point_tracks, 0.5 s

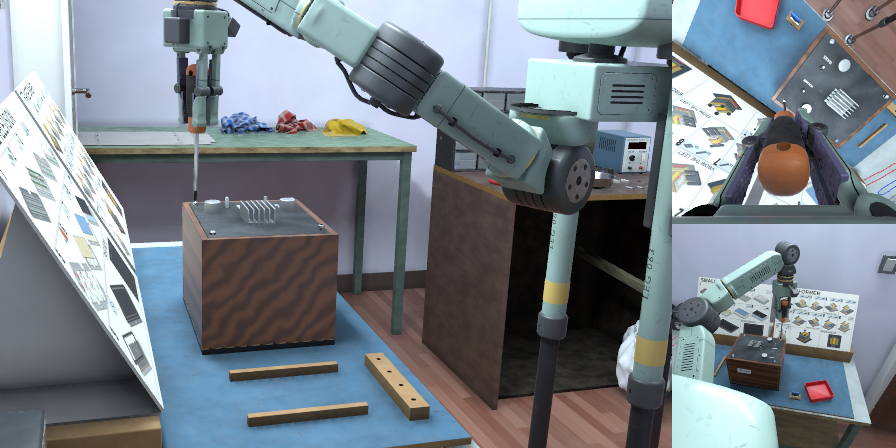R -209 -166 1202, -4 97 23, 81 17 -56, 29. Base. Camera 441, 4 -97 -24
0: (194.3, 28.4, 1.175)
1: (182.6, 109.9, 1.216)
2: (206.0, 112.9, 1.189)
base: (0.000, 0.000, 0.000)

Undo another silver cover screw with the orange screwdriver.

0: (194.4, 32.2, 1.176)
1: (189.6, 114.3, 1.210)
2: (199.1, 115.6, 1.198)
